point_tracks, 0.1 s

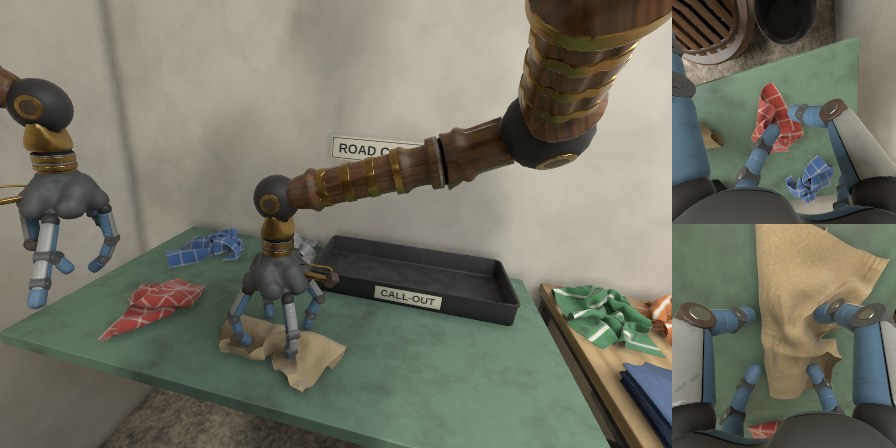R -119 217 688, -6 93 36, -90 11 -43, 107, tips 0 -63 179, 64 0 179, 0 64 179, -64 0 179. L -482 76 631, -6 93 36, -96 4 -26, 22, tips 0 21 179, 145 0 158, 0 -21 179, -146 0 157. Base. Camera 485, 6 -93 -36
0: (277.0, 277.6, 0.645)
1: (306.2, 320.9, 0.716)
2: (246.2, 336.3, 0.661)
3: (0.000, -0.063, 0.179)
4: (0.064, 0.000, 0.179)
5: (0.000, 0.064, 0.179)
6: (-0.064, 0.000, 0.179)
10: (64.5, 202.7, 0.587)
11: (66.4, 264.0, 0.625)
12: (92.5, 262.3, 0.636)
13: (0.000, 0.021, 0.179)
14: (0.145, 0.000, 0.158)
15: (0.000, -0.021, 0.179)
16: (-0.146, 0.000, 0.157)
base: (0.000, 0.000, 0.000)

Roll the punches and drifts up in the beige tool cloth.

0: (277.1, 278.0, 0.644)
1: (306.4, 321.1, 0.716)
2: (245.9, 336.6, 0.661)
4: (0.067, 0.000, 0.179)
5: (0.000, 0.065, 0.179)
10: (64.3, 202.6, 0.587)
11: (66.3, 264.0, 0.625)
12: (92.4, 262.3, 0.636)
13: (0.000, 0.022, 0.179)
14: (0.146, 0.000, 0.158)
